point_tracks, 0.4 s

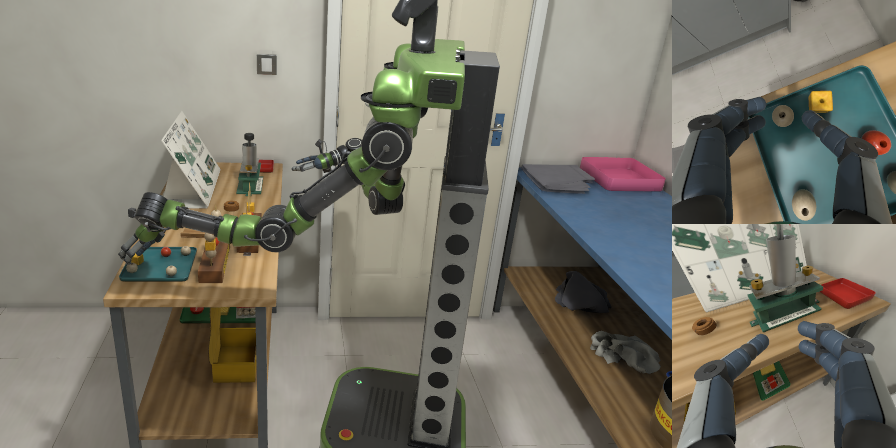R -149 -228 2324, -90 14 42, 34 -39 86, 32, tips 0 -26 146, 12 24 147, -12 24 147. L -600 91 1737, -60 66 45, 37 -27 89, 40, tips 0 29 146, 12 -28 147, -12 -28 147. Base. Camera 904, 4 -91 -42
0: (324.3, 159.8, 2.273)
1: (294.7, 167.5, 2.301)
2: (299.9, 163.5, 2.346)
3: (0.000, -0.026, 0.146)
4: (0.012, 0.024, 0.147)
5: (-0.012, 0.024, 0.147)
10: (151.0, 226.9, 1.683)
11: (139.3, 250.6, 1.764)
12: (125.5, 256.9, 1.711)
13: (0.000, 0.029, 0.146)
14: (0.012, -0.028, 0.147)
15: (-0.012, -0.028, 0.147)
base: (0.000, 0.000, 0.000)

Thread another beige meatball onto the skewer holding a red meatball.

0: (324.3, 159.8, 2.273)
1: (294.8, 167.5, 2.301)
2: (299.9, 163.5, 2.346)
10: (150.1, 228.8, 1.683)
11: (138.3, 252.2, 1.764)
12: (124.4, 258.6, 1.710)
13: (0.000, 0.030, 0.145)
14: (0.012, -0.027, 0.147)
